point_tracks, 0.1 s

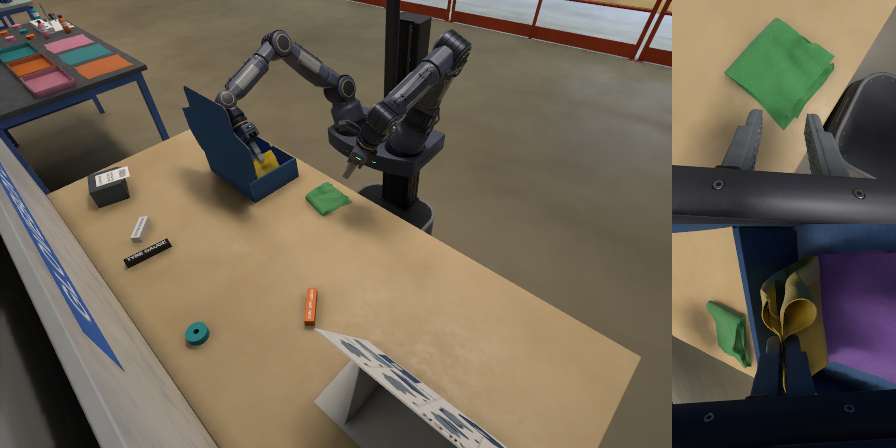R -272 -234 1355, 50 84 19, -49 10 87, 3. L 41 -172 1219, -39 55 74, 30 -69 66, 36. Base. Camera 1675, -6 -71 -70
0: (240.7, 127.9, 1.332)
1: (260.2, 157.0, 1.344)
2: (258.1, 158.6, 1.365)
10: (364.2, 143.6, 1.130)
11: (350.1, 164.7, 1.238)
12: (345.2, 174.9, 1.201)
base: (0.000, 0.000, 0.000)

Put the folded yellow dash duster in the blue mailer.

0: (239.3, 129.6, 1.347)
1: (258.6, 158.3, 1.359)
2: (256.4, 159.9, 1.381)
10: (364.3, 143.6, 1.130)
11: (350.1, 164.7, 1.238)
12: (345.3, 174.9, 1.201)
